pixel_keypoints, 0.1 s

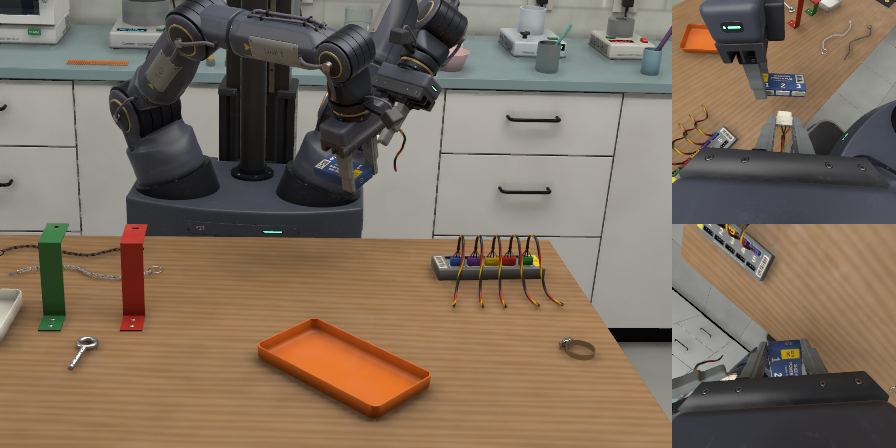R 39 -79 1634, 11 77 62, -65 53 -55, 46. L 71 -150 1707, -49 86 -13, -70 -30 65, 22. Camera 714, 4 -92 -38

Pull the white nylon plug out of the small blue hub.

R517357497529440495510466494 L575277500537363496545368504
